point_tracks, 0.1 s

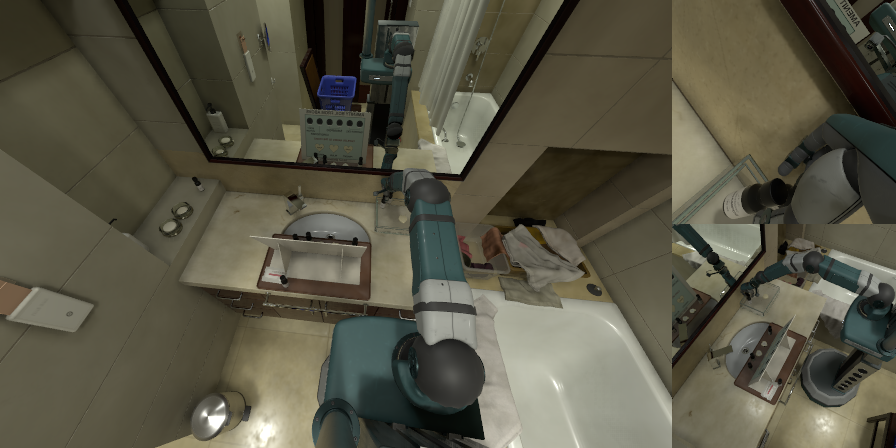R 244 -140 1112, 12 56 82, -7 -82 57, 26, tips 15 19 125, 15 75 126, 7 44 74. Base. Head 8 55. Camera 1755, 0 -57 -82
0: (385.7, 177.0, 1.014)
1: (385.0, 198.2, 1.099)
2: (383.2, 191.3, 1.125)
3: (0.015, 0.019, 0.125)
4: (0.015, 0.075, 0.126)
5: (0.007, 0.044, 0.074)
base: (0.000, 0.000, 0.000)
head: (0.140, 0.959)

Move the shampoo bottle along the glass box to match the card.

0: (389.1, 176.7, 1.013)
1: (384.4, 198.1, 1.099)
2: (384.2, 191.2, 1.125)
3: (0.015, 0.018, 0.125)
4: (0.015, 0.076, 0.126)
head: (0.140, 0.957)
